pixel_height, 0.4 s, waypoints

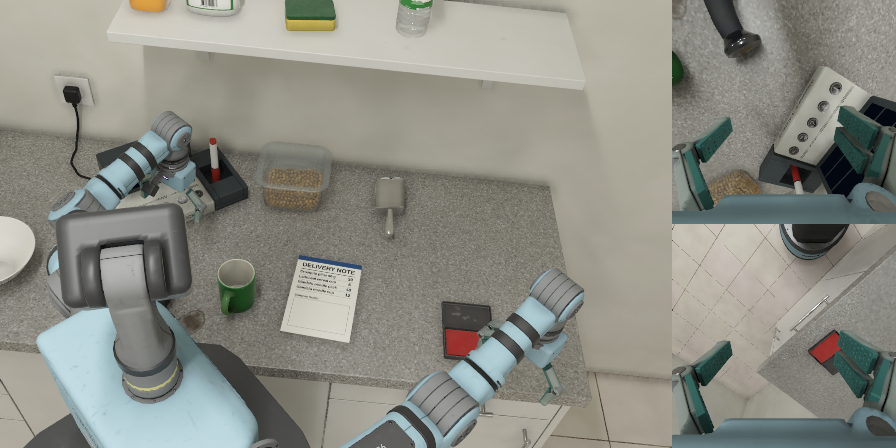R 380 1012 576, 0 100 0, -66 0 75, 120. L -276 1102 1009, -10 99 6, -87 -12 48, 120. Camera 1228, 5 75 66, 100 -7 0

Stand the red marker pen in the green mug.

R513373216500500500501 L180197132516483502458
